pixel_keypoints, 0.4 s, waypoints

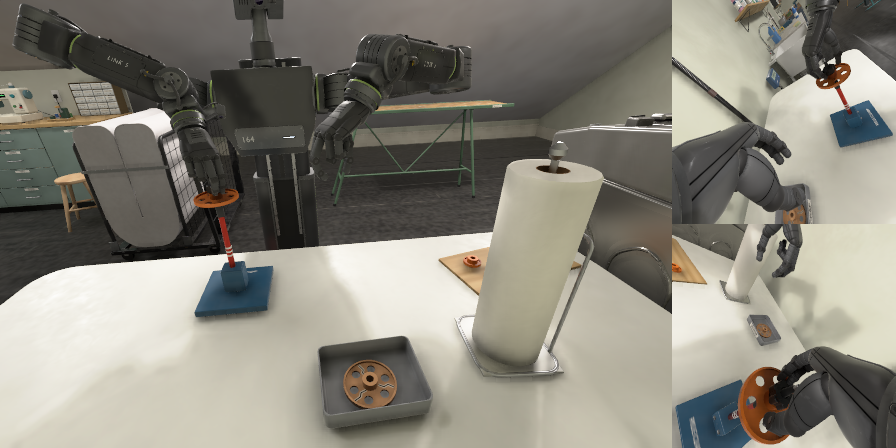R -253 -80 643, 2 88 48, 56 39 -74, 38, tips 13 14 104, 20 64 105, 5 65 106, -9 34 55, -18 32 49. L -3 -98 557, 4 89 45, 83 -28 48, 38, tips 13 -14 105, 20 -64 106, 5 -64 105, -9 -34 56, -18 -32 50. Base. Camera 487, -4 -89 -45

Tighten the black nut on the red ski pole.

R365352500362441465392441527t500500500i500500500m500500500r500500500l500500500 L494312500511413502483423498t500500500m500500500r500500500l500500499 B500500500
